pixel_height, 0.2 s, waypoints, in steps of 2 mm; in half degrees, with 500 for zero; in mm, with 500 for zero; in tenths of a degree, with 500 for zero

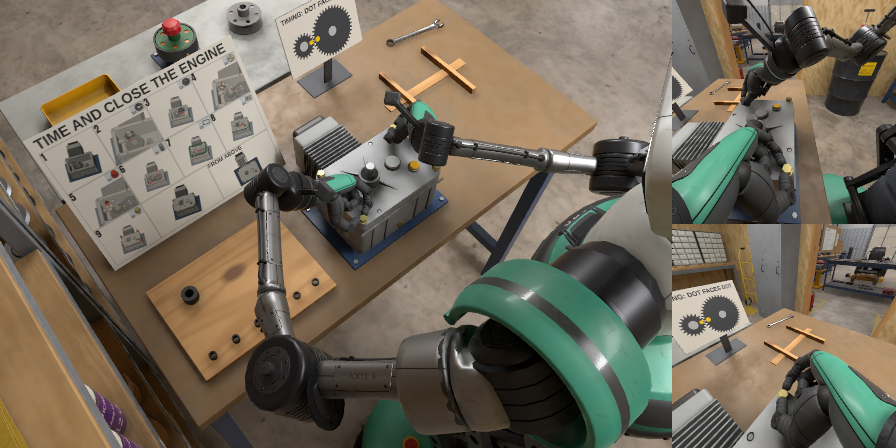R 119 923 757, -49 82 29, 51 0 86, 3, tips 19 34 106, 18 59 108, 6 44 67, -10 41 60, -22 40 54. L 53 924 542, 49 82 -30, -52 0 -86, 2, tips 17 -35 105, 19 -60 109, 6 -45 63, -10 -43 56, -22 -42 51. Base. Camera 1926, 0 87 50, 100 0 0

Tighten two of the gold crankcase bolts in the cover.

R391129502500500500505t500496500i499504500m500500500r500500500l501500499 L362221500500500500504t501504501i500497500m500500500r500501500l500500500 B500500500
